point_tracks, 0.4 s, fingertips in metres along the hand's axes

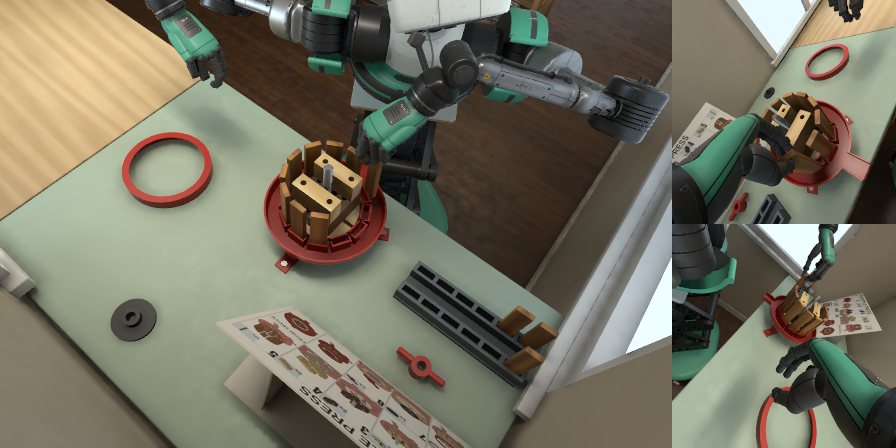R -263 -311 969, -6 50 87, 77 58 -28, 21, tips 15 28 124, 23 64 125, 6 65 126, -10 40 66, -22 39 60. L 75 -129 860, -5 50 86, 93 -28 22, 7, tips 15 -35 124, 24 -57 125, 6 -56 125, -10 -42 56, -22 -42 51. Base. Camera 895, 6 -49 -87
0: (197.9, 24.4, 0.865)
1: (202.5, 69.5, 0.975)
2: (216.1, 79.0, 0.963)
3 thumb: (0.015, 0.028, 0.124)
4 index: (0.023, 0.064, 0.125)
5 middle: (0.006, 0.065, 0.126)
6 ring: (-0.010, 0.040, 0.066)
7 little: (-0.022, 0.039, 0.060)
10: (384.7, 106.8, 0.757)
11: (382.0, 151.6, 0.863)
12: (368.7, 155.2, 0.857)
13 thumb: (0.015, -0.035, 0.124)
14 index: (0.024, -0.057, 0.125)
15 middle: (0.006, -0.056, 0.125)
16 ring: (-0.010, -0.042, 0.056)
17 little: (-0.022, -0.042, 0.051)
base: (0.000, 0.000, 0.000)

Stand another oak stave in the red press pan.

0: (198.1, 24.5, 0.865)
1: (202.6, 69.5, 0.975)
2: (216.2, 79.1, 0.963)
3 thumb: (0.015, 0.029, 0.124)
4 index: (0.024, 0.065, 0.126)
7 little: (-0.021, 0.039, 0.060)
10: (383.5, 106.0, 0.758)
11: (379.1, 151.2, 0.864)
12: (369.2, 153.7, 0.860)
13 thumb: (0.016, -0.050, 0.119)
14 index: (0.022, -0.050, 0.123)
15 middle: (0.006, -0.049, 0.122)
17 little: (-0.021, -0.041, 0.052)
